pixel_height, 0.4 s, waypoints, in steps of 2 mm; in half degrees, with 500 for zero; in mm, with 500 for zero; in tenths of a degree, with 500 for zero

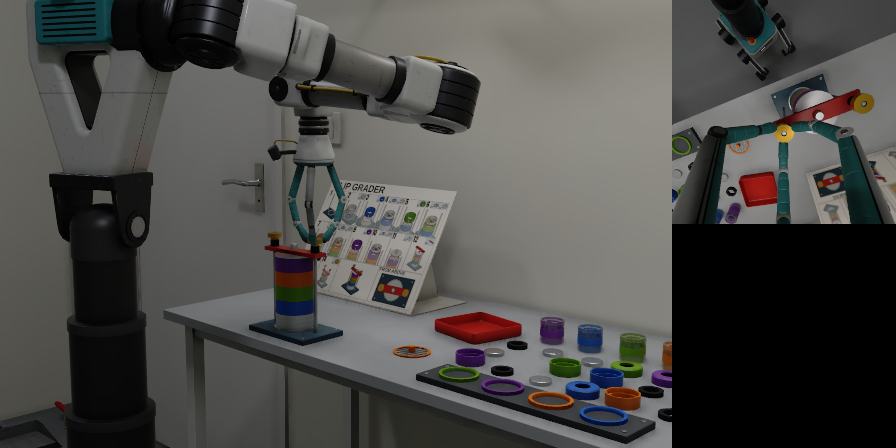R -43 278 1718, 0 100 0, 15 0 99, 24, tips 0 -18 199, 16 9 199, -16 8 199. Base. Camera 1283, 0 14 99, 100 1 0

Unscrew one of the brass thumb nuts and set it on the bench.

R314236503500386499485t500510497i488492496m513495495
